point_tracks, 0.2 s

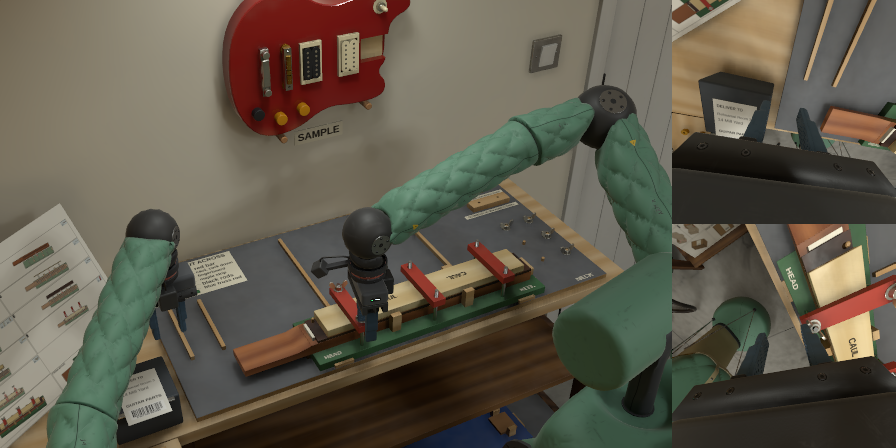R 57 186 1532, 1 82 57, -22 -56 80, 46. L -304 189 1511, 1 82 57, 90 -26 35, 38. Base. Camera 1150, -1 -82 -57
0: (366.5, 272.7, 1.463)
1: (370.4, 335.6, 1.505)
2: (361.3, 312.2, 1.558)
10: (159.1, 275.2, 1.443)
11: (183.3, 322.0, 1.521)
12: (152.5, 331.5, 1.501)
base: (0.000, 0.000, 0.000)

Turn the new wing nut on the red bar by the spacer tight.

0: (356.2, 269.2, 1.472)
1: (362.5, 331.5, 1.516)
2: (349.9, 309.1, 1.567)
10: (159.2, 275.2, 1.443)
11: (183.3, 322.1, 1.521)
12: (152.5, 331.5, 1.501)
